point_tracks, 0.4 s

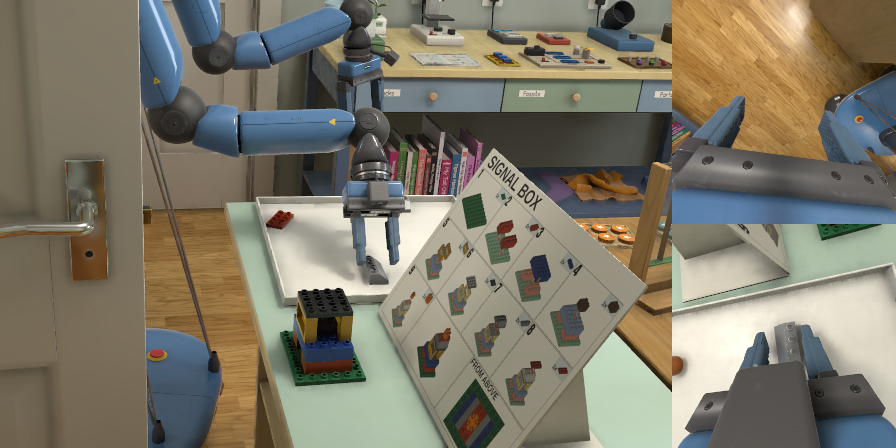R 68 53 1446, 6 96 -29, -98 1 -18, 44. L 60 -257 2040, 7 91 41, -70 34 -62, 94. Base. Camera 673, 7 -91 -41
0: (371.1, 185.8, 1.480)
1: (395.6, 255.2, 1.451)
2: (357.4, 255.8, 1.440)
10: (358.0, 59.1, 1.991)
11: (343.9, 117.2, 2.004)
12: (378.1, 104.4, 2.075)
base: (0.000, 0.000, 0.000)

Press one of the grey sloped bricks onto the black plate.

0: (361.2, 178.9, 1.469)
1: (405.3, 244.7, 1.459)
2: (348.2, 251.7, 1.419)
10: (357.9, 59.1, 1.991)
11: (343.9, 117.2, 2.004)
12: (378.0, 104.4, 2.075)
